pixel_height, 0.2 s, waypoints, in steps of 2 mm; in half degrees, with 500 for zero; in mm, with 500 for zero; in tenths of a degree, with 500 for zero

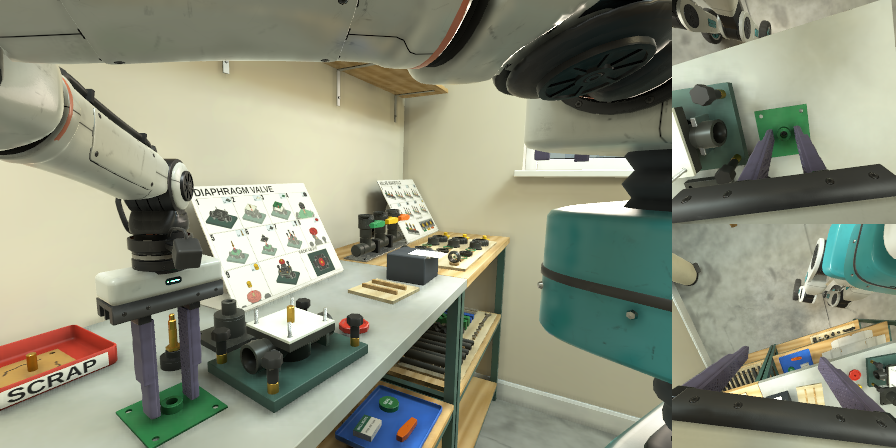R 436 -37 716, 0 100 0, -86 0 -51, 128. L -204 272 422, 0 100 1, -64 0 -76, 38. Base. Camera 1113, 0 13 99, 100 0 0

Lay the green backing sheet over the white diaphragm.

L171397419500500500500 B500500500
